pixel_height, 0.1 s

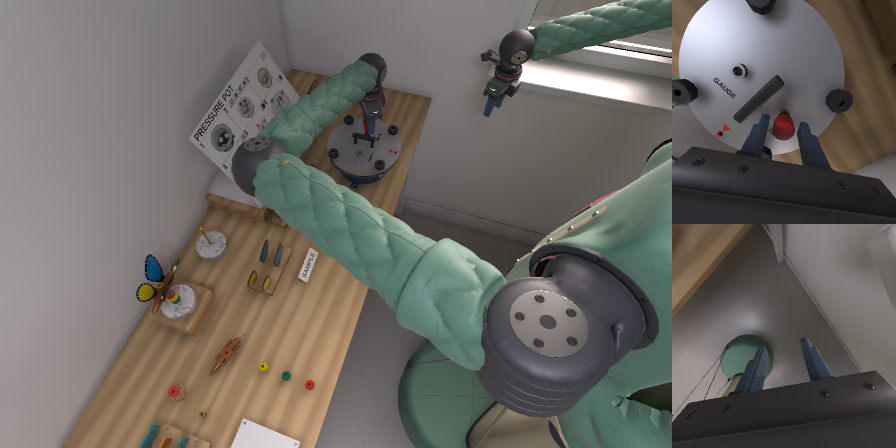R 448 897 927, 0 100 0, 71 1 71, 45. L 65 933 905, 0 100 0, -27 0 96, 40. Base. Camera 1073, -4 86 50, 100 4 0

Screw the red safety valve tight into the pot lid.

R492107177500500500500 L367124141500500500500 B500500500
